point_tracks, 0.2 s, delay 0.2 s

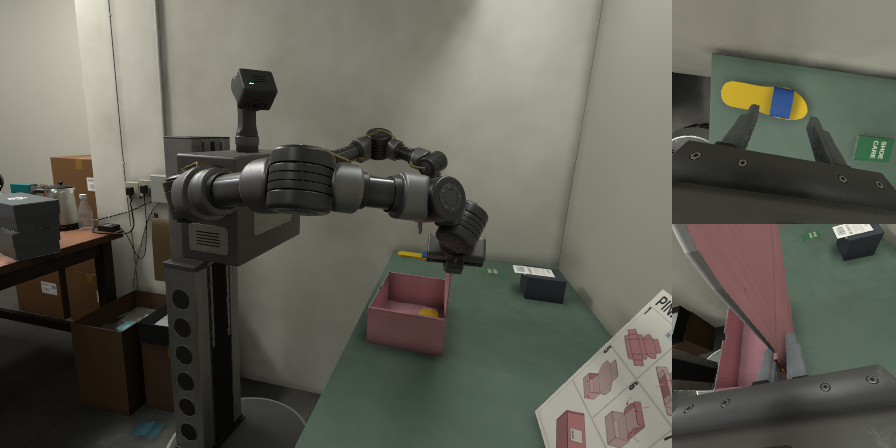R 258 94 895, 16 43 89, 97 9 -22, 8. L 369 30 1568, 8 86 51, 93 12 -35, 64. Base. Camera 493, 3 -97 -23
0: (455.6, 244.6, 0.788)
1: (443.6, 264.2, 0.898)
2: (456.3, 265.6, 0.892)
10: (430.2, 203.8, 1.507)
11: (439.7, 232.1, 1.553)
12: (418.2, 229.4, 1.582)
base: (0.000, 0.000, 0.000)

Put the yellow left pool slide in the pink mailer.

0: (455.8, 245.0, 0.789)
1: (444.3, 264.8, 0.898)
2: (456.1, 266.0, 0.892)
10: (430.0, 212.7, 1.515)
11: (439.4, 240.5, 1.563)
12: (418.1, 237.7, 1.591)
